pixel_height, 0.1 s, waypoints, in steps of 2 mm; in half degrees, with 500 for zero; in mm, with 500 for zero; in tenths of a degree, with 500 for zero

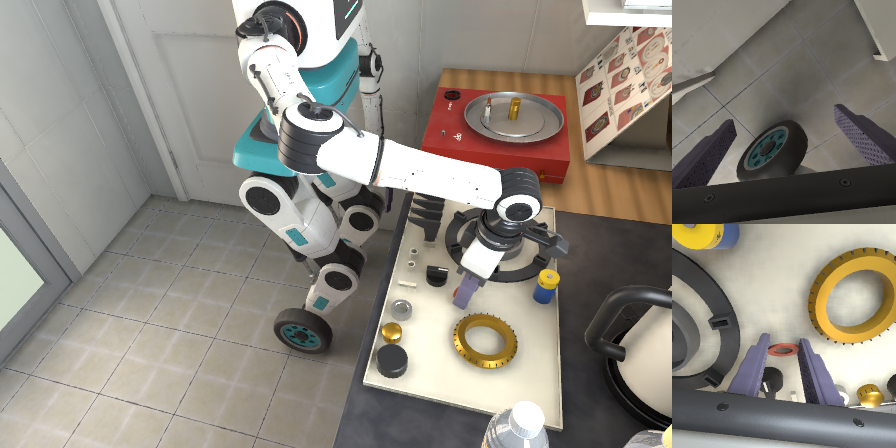R 183 709 535, -14 98 10, -59 0 -81, 37. L 52 1224 1382, -4 100 -5, 70 -1 -72, 128. Base. Camera 1512, -5 69 72, 100 8 0

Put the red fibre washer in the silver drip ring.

R466291402500500500509 L373200144500499500500 B500500500
